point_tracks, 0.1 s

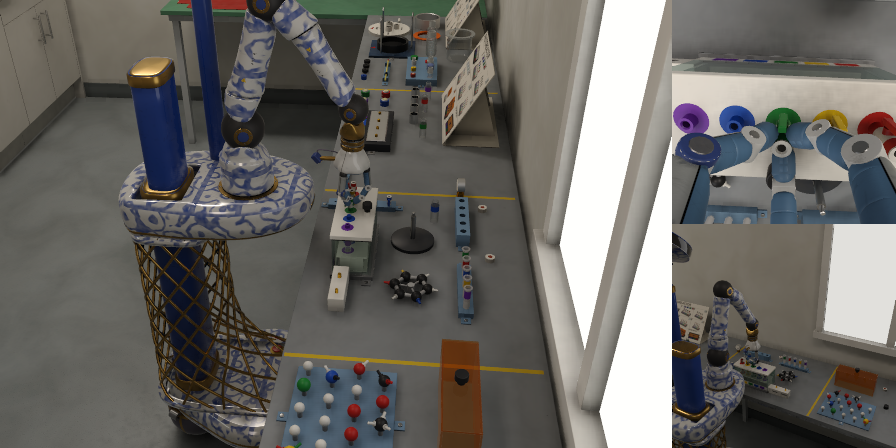R 38 -66 1922, -2 85 53, 57 -43 70, 8, tips 0 -13 146, 10 5 145, -11 6 145. Base. Camera 1173, -1 -83 -55
0: (351.0, 156.6, 1.858)
1: (346.7, 199.9, 1.912)
2: (352.6, 195.5, 1.932)
3: (0.000, -0.013, 0.146)
4: (0.010, 0.005, 0.145)
5: (-0.011, 0.006, 0.145)
base: (0.000, 0.000, 0.000)

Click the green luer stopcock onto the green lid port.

0: (350.7, 160.2, 1.864)
1: (347.2, 202.6, 1.921)
2: (351.4, 199.4, 1.935)
3: (0.000, -0.003, 0.141)
4: (0.001, -0.001, 0.140)
5: (-0.002, 0.000, 0.140)
